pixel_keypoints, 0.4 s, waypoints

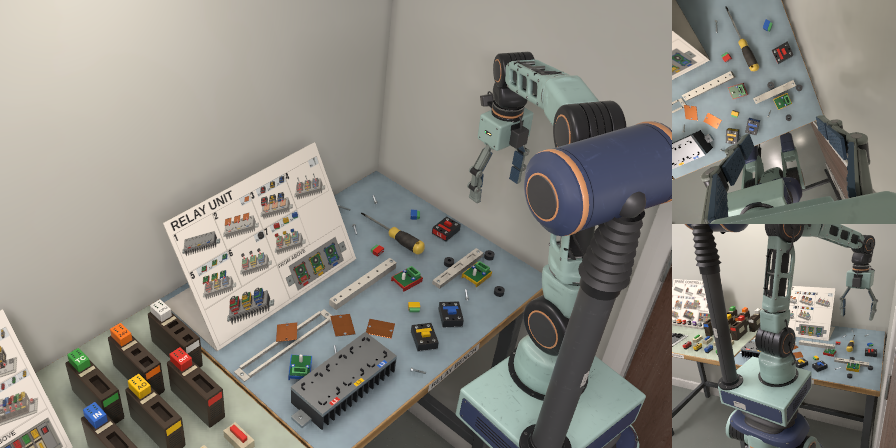R 342 -82 1805, -1 77 64, 81 -37 45, 107. Base. Camera 1382, 4 -76 -65

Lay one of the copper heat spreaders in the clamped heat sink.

R597418504583498508613482489
